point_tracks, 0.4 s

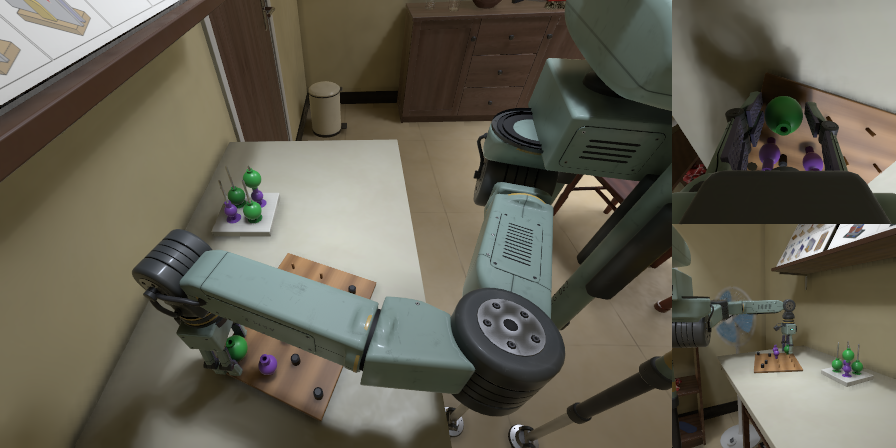R -182 221 553, 4 69 72, 11 -72 68, 54. Base. Camera 583, -4 -69 -72
0: (210.1, 315.3, 0.466)
1: (225.0, 369.2, 0.527)
2: (239.1, 327.5, 0.578)
base: (0.000, 0.000, 0.000)

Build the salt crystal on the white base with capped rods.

0: (210.1, 315.3, 0.466)
1: (226.4, 365.3, 0.532)
2: (238.0, 330.9, 0.574)
